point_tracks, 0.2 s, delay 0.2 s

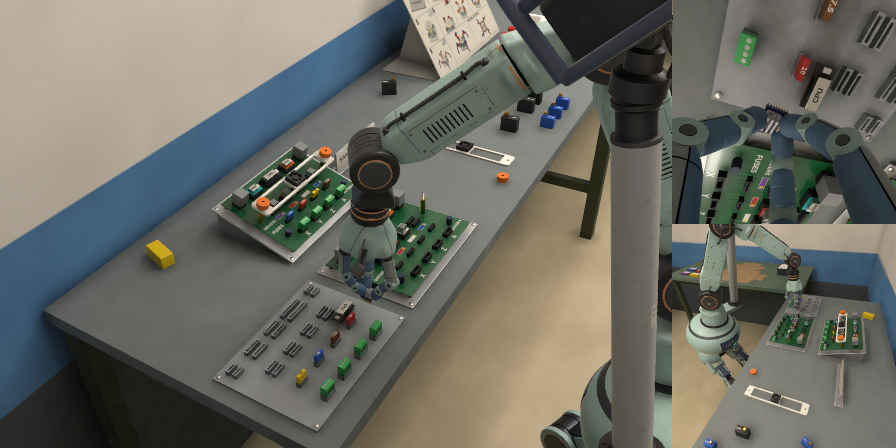R 48 103 1154, -2 78 63, -75 -43 51, 7, tips 0 -23 146, 5 1 147, -5 2 147. Base. Camera 820, -6 -81 -59
0: (367.6, 229.4, 1.079)
1: (370.1, 288.7, 1.147)
2: (357.9, 281.2, 1.161)
3: (0.000, -0.023, 0.146)
4: (0.005, 0.001, 0.147)
5: (-0.005, 0.002, 0.147)
base: (0.000, 0.000, 0.000)

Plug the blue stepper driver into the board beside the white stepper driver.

0: (385.6, 185.3, 1.136)
1: (388.1, 246.5, 1.199)
2: (381.7, 235.7, 1.223)
3: (0.000, -0.011, 0.141)
4: (-0.013, -0.007, 0.134)
5: (0.013, -0.007, 0.135)
